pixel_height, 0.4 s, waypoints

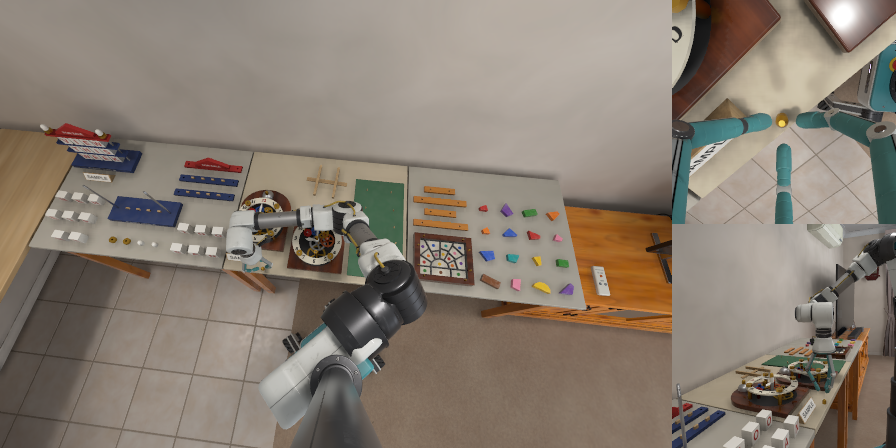R -310 1170 306, 1 100 0, 21 0 -98, 28, tips 0 -20 199, 18 10 200, -17 10 199. Base. Head -39 67. Camera 1230, 0 92 39, 100 0 0

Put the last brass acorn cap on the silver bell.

R262267012500500501501t500500500i500500499m500500500 B500500500
